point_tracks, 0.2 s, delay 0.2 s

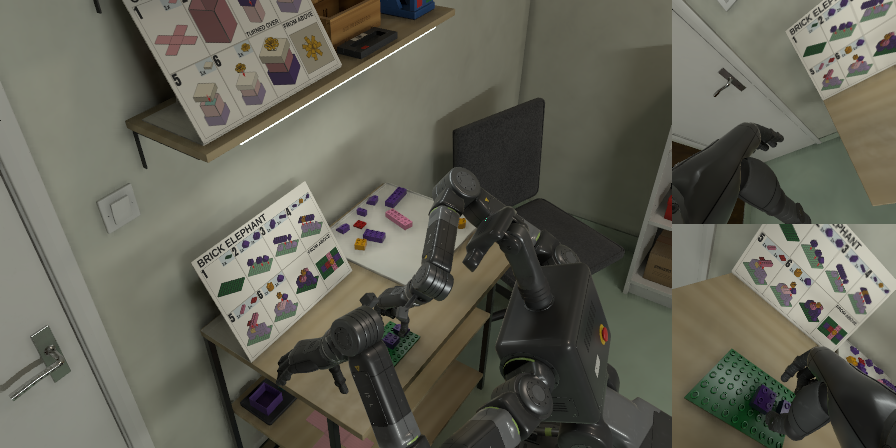R 139 258 1566, 6 79 61, -79 -33 51, 29, tips 16 16 125, 16 76 126, 6 44 68, -10 41 60, -22 40 54. L -39 307 1230, 7 79 61, 91 20 -36, 96, tips 15 12 123, 21 -106 124, 4 -106 125, -13 -107 122, -28 -104 102. Base. Camera 2001, -7 -79 -61
0: (389.9, 290.9, 1.493)
1: (398.6, 329.7, 1.554)
2: (382.3, 321.6, 1.579)
3: (0.016, 0.016, 0.125)
4: (0.016, 0.076, 0.126)
5: (0.006, 0.044, 0.068)
6: (-0.010, 0.041, 0.060)
7: (-0.022, 0.040, 0.054)
10: (309.4, 337.1, 1.158)
11: (342.0, 387.3, 1.209)
12: (289.2, 370.2, 1.251)
13: (0.015, 0.012, 0.123)
14: (0.021, -0.106, 0.124)
15: (0.004, -0.106, 0.125)
16: (-0.013, -0.107, 0.122)
17: (-0.028, -0.104, 0.102)
base: (0.000, 0.000, 0.000)

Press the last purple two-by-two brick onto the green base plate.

0: (401.1, 254.1, 1.554)
1: (409.3, 292.6, 1.615)
2: (393.1, 285.8, 1.639)
3: (0.015, 0.017, 0.125)
4: (0.016, 0.077, 0.126)
5: (0.006, 0.044, 0.073)
6: (-0.010, 0.040, 0.064)
7: (-0.021, 0.040, 0.058)
10: (309.5, 336.7, 1.159)
11: (342.0, 387.0, 1.210)
12: (289.2, 369.9, 1.252)
